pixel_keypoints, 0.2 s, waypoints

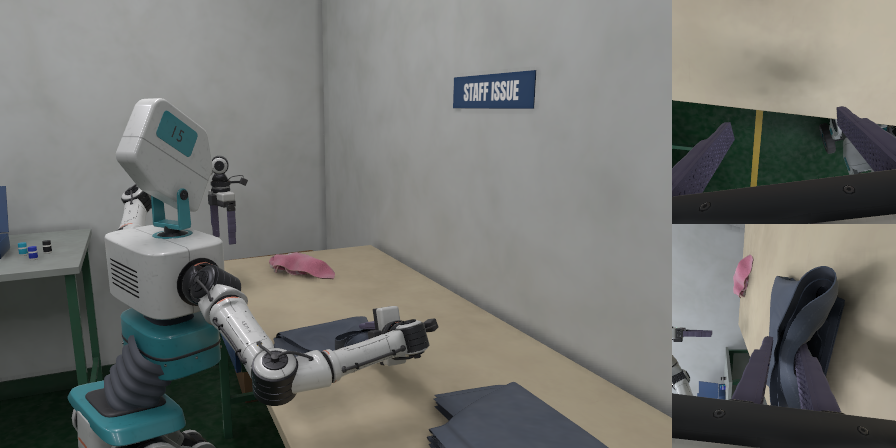R 76 277 1402, -32 15 93, 13 98 -12, 28. L -400 47 1980, 2 98 21, 58 16 -80, 128. Base. Camera 1441, -2 -98 -21

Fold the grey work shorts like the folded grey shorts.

R552670483531656484533680485 L386469500 B500500500
